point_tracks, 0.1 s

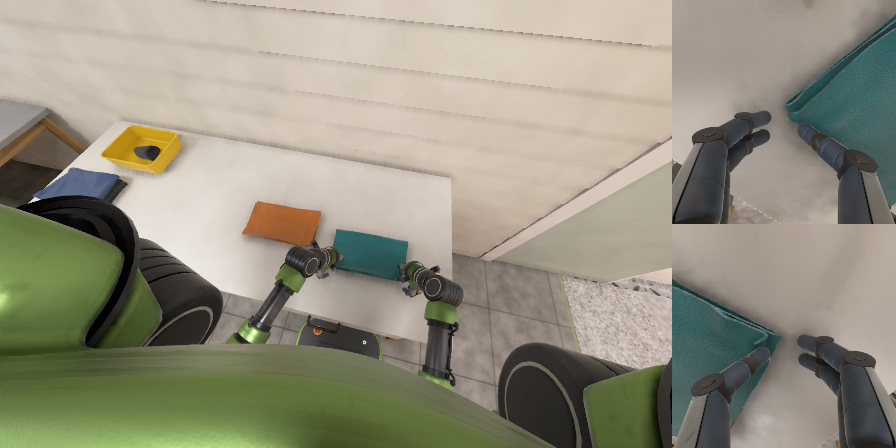R 252 213 822, -2 42 91, 37 85 -39, 30, tips 0 -24 146, 12 23 147, -12 23 147. L -22 168 845, 6 45 89, 83 -52 20, 29, tips 0 23 145, 12 -22 146, -12 -22 146. Base. Camera 1658, 0 -48 -88
0: (414.9, 274.0, 0.713)
1: (400.4, 274.6, 0.832)
2: (407.1, 287.6, 0.812)
3: (0.000, -0.024, 0.146)
4: (0.012, 0.023, 0.147)
5: (-0.012, 0.023, 0.147)
10: (326.2, 257.8, 0.738)
11: (334.6, 264.0, 0.850)
12: (323.9, 271.2, 0.841)
13: (0.000, 0.023, 0.145)
14: (0.012, -0.022, 0.146)
15: (-0.012, -0.022, 0.146)
base: (0.000, 0.000, 0.000)

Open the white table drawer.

0: (415.3, 275.4, 0.710)
1: (401.7, 278.7, 0.826)
2: (409.0, 291.5, 0.803)
10: (325.8, 259.6, 0.734)
11: (332.3, 267.2, 0.846)
12: (321.0, 274.1, 0.832)
13: (0.000, 0.024, 0.145)
14: (0.012, -0.023, 0.146)
15: (-0.012, -0.023, 0.146)
